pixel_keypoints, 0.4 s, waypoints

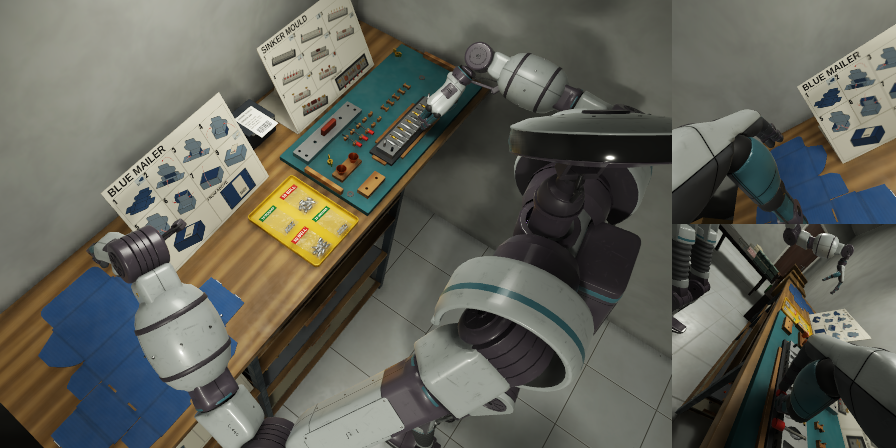R 289 -320 1735, -30 40 87, -69 53 -49, 0, tips 21 43 153, 24 72 155, 9 55 79. L -443 105 1195, -3 54 84, 86 45 -26, 119, tips 21 13 152, 30 -130 154, 6 -130 154. Base. Camera 1342, 3 -54 -84

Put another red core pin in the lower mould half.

R607314498592344500587350497t500498500i500503500m500500500 L281528500 B500500500
